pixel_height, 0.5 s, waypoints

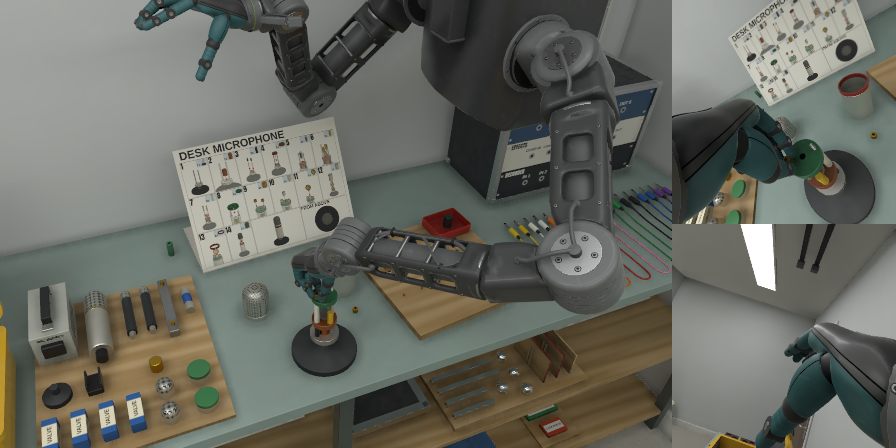R -251 380 926, -57 57 -59, -59 -79 -19, 96, tips 15 -12 123, 21 106 124, 4 106 125, -13 107 122. L -20 823 826, 0 100 -1, 63 -1 -78, 2, tips 15 -39 125, 24 -56 125, 6 -56 125, -10 -43 56. Base. Camera 1009, 1 62 78, 100 -2 0

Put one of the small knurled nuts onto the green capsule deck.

R174048629t500500500 L315291186500608500498t501487496i499505498m500505498r500500500 B500500500
